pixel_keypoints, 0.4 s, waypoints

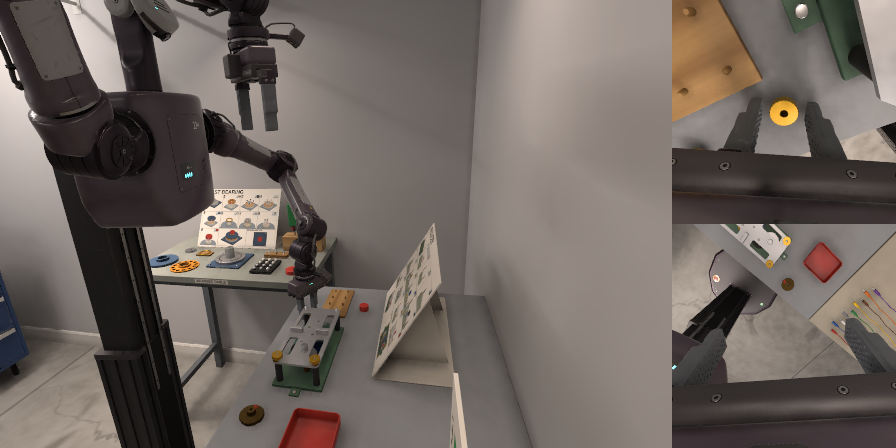R -141 -181 658, 5 95 30, 54 22 -81, 110. L -88 279 1154, 5 95 30, -69 25 -68, 39. Base. Camera 622, -5 -95 -30

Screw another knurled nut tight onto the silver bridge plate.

R414241500 L469578500470631512474628489 B500500500
